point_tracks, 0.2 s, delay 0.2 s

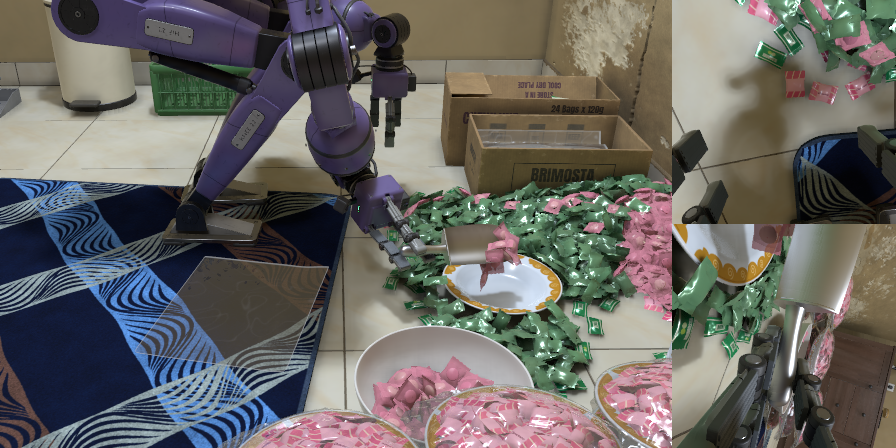R 141 49 1240, 46 65 -60, 12 -72 -69, 19. L 122 -209 1637, 0 88 47, 0 47 -88, 128. Camera 745, 0 -88 -47
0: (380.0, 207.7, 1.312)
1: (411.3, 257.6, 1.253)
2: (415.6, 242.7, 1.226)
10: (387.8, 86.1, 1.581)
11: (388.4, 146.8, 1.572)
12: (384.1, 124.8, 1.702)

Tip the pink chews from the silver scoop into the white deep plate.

0: (387.1, 198.7, 1.297)
1: (413.6, 253.7, 1.250)
2: (417.3, 247.8, 1.234)
10: (387.8, 86.1, 1.581)
11: (388.4, 146.8, 1.571)
12: (384.1, 124.8, 1.702)
